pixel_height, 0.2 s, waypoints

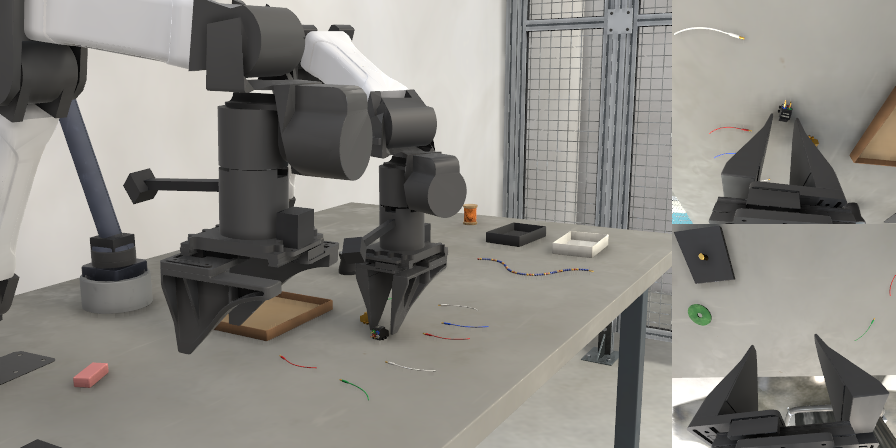R -115 224 660, -4 100 2, 43 0 90, 75. L 52 322 946, 0 100 1, -80 -1 60, 28. Camera 340, 0 20 98, 100 2 0

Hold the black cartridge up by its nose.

L382326012500500500500
